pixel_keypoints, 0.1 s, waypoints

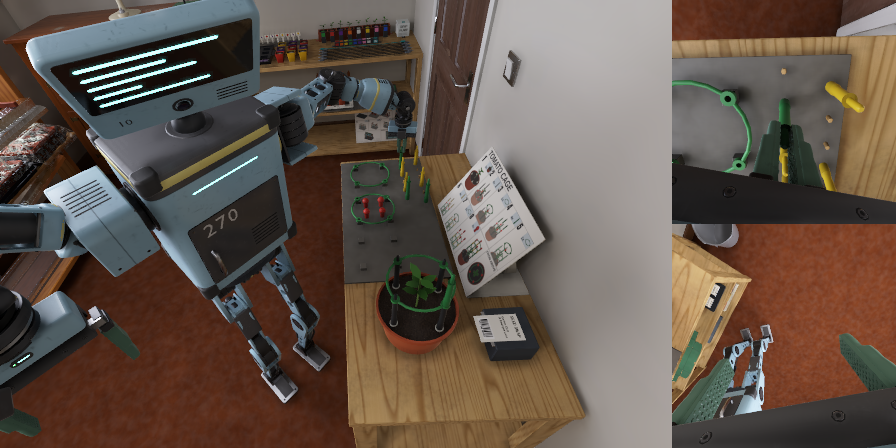R -311 197 425, 11 70 70, -70 56 -45, 110. L 278 -318 1472, 8 69 72, 97 12 -22, 10. Base. Camera 973, -9 -69 -72

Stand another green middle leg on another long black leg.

R172669498298681500189802499 L566349500566387501562387499 B500500500
